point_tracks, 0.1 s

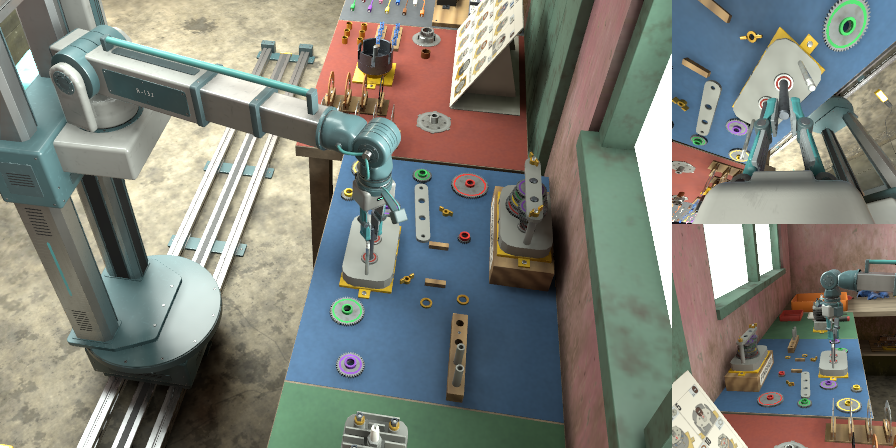R 72 11 1403, -1 70 72, -87 35 -35, 14. Camera 1134, 0 -70 -72
0: (372.9, 185.3, 1.316)
1: (377.2, 225.4, 1.409)
2: (363.2, 231.3, 1.397)

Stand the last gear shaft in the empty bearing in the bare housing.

0: (372.7, 188.7, 1.323)
1: (374.1, 229.6, 1.412)
2: (365.8, 233.1, 1.405)
